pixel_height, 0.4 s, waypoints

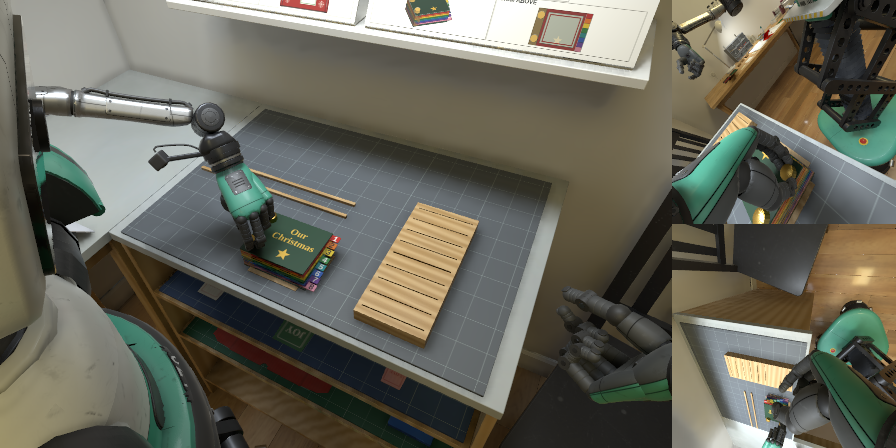R 239 430 280, -43 13 90, 9 99 -10, 6, tips 15 32 124, 15 63 126, 7 44 74, -10 40 66, -21 39 60. L -197 598 563, 0 100 0, -56 0 83, 16, tips 16 -32 123, 23 -63 125, 6 -63 124, -9 -40 63, -21 -39 58. Base. Camera 667, -4 71 70, 100 6 0

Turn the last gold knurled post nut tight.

R571306237500500500501t500500500i500500500m500500500r500500500l500500500 L248236070500604500485t500490497i499505500m499504499r499500495l501499497 B500500500
